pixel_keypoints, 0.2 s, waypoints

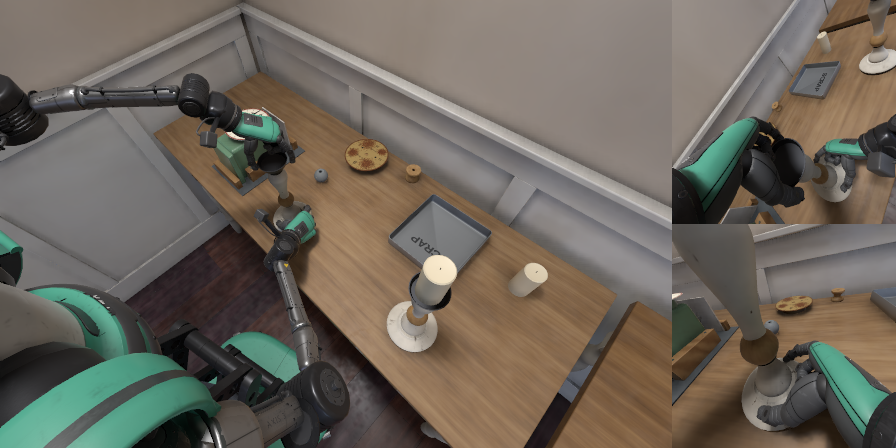R -130 -18 935, -36 -13 93, 81 -54 24, 52, tips 26 4 125, 21 97 125, 6 45 64, -10 43 56, -22 42 51. L -152 -150 747, 7 53 85, -98 20 -5, 51, tips 15 -1 124, 15 -92 125, 7 -43 73, -10 -39 64, -21 -40 58. Base. Camera 794, -8 -53 -84

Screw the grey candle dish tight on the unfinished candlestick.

R468501514450502514466488512t490509500i495484501m500500501r500500500l500500500 L424346503424417491451396514t500500500i500500500m500500500r500500502l500500501 B500500500
